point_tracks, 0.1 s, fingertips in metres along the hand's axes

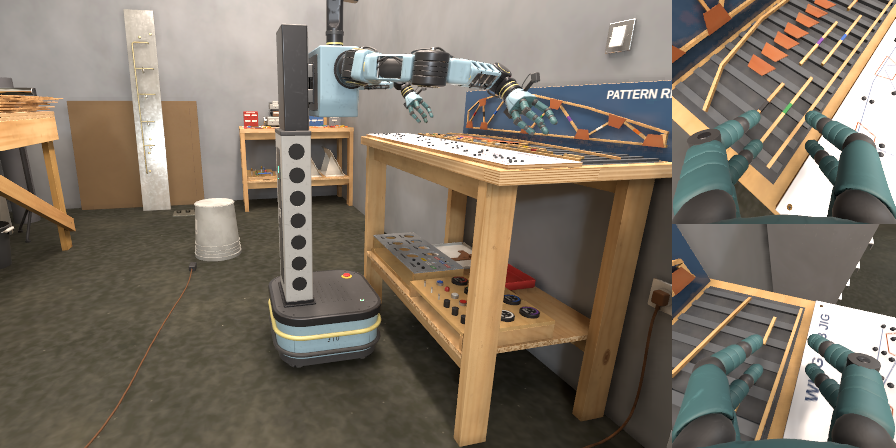R 584 -279 1171, 40 78 -47, -85 14 -50, 46, tips 19 -29 132, 19 32 132, -19 32 132, -19 -33 132. L 416 -498 1932, 49 85 -20, -64 20 -74, 46, tips 19 30 131, 19 -32 132, -19 -32 132, -19 33 132. Base. Camera 998, 0 -96 -28
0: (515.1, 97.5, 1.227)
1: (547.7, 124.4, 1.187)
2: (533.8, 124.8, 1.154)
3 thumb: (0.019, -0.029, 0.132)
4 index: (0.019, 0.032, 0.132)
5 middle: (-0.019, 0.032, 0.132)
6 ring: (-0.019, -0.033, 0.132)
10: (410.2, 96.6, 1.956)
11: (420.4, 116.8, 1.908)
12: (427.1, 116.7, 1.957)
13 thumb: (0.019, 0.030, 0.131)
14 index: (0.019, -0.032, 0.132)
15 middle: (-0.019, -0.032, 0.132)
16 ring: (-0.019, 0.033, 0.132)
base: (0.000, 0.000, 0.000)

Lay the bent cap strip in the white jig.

0: (529.3, 99.0, 1.241)
1: (560.2, 125.5, 1.195)
2: (551.5, 125.9, 1.173)
3 thumb: (0.019, -0.016, 0.132)
4 index: (0.019, 0.019, 0.132)
5 middle: (-0.019, 0.019, 0.132)
6 ring: (-0.019, -0.020, 0.132)
10: (419.9, 97.5, 1.968)
11: (431.6, 117.6, 1.929)
12: (435.8, 117.4, 1.961)
13 thumb: (0.019, 0.016, 0.131)
14 index: (0.019, -0.019, 0.132)
15 middle: (-0.019, -0.019, 0.132)
16 ring: (-0.019, 0.020, 0.132)
